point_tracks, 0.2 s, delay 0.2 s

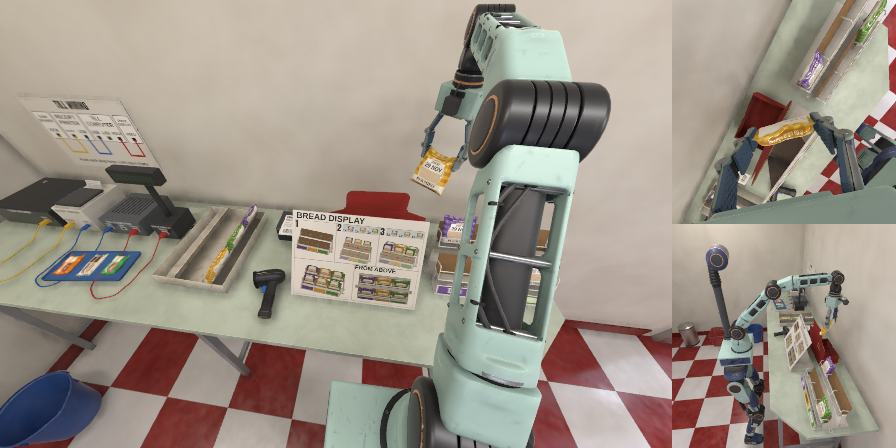R 299 -189 638, 1 70 72, 62 56 -55, 88. Base. Camera 726, 0 -72 -70
0: (455.8, 112.4, 0.552)
1: (424.0, 149.5, 0.668)
2: (457.3, 164.6, 0.608)
base: (0.000, 0.000, 0.000)

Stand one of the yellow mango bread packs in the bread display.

0: (455.5, 112.4, 0.552)
1: (423.9, 149.5, 0.668)
2: (456.9, 164.4, 0.608)
base: (-0.001, -0.029, 0.000)
